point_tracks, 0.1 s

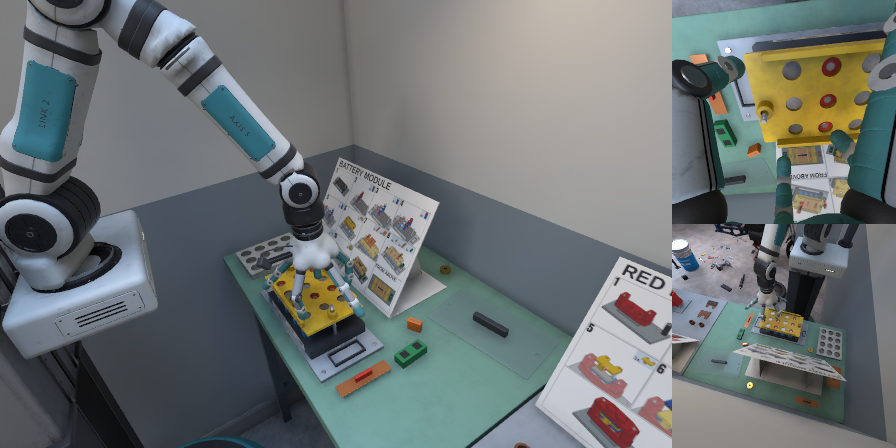R -34 144 796, 13 85 51, 48 -50 72, 112, tips 0 -68 147, 113 -37 129, 36 50 147, -37 50 147, -113 -37 129. Base. Camera 656, -10 -87 -49
0: (310.0, 244.3, 0.735)
1: (302.4, 311.6, 0.749)
2: (333.8, 272.3, 0.844)
3: (0.000, -0.068, 0.147)
4: (0.113, -0.037, 0.129)
5: (0.036, 0.050, 0.147)
6: (-0.037, 0.050, 0.147)
7: (-0.113, -0.037, 0.129)
base: (0.000, 0.000, 0.000)

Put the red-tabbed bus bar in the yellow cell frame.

0: (312.5, 249.0, 0.717)
1: (311.2, 315.6, 0.734)
2: (331.3, 279.0, 0.822)
3: (0.000, -0.060, 0.147)
5: (0.029, 0.040, 0.147)
6: (-0.030, 0.041, 0.147)
